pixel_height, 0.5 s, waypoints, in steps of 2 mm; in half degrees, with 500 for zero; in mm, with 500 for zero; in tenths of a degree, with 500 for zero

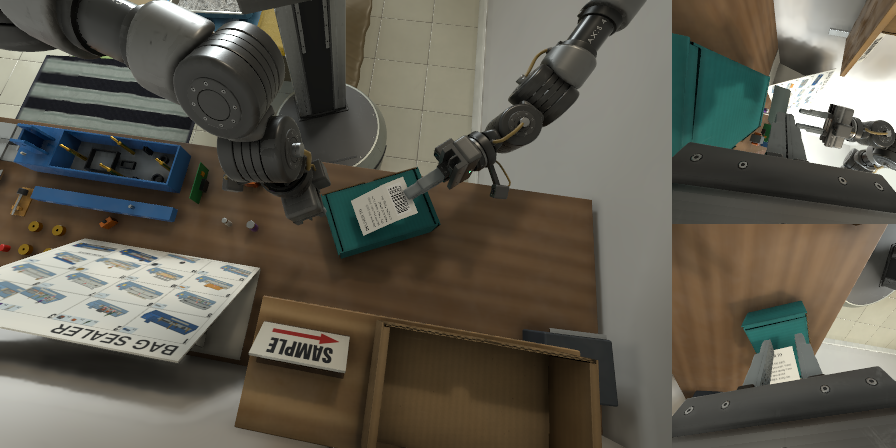R -51 507 178, 20 98 6, -29 0 96, 30. L 125 536 202, -85 20 -49, -20 -98 -6, 0. Base. Camera 1456, -3 97 26, 100 3 0

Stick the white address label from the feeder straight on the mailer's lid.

R318199474 L404190456500502500500 B500500500
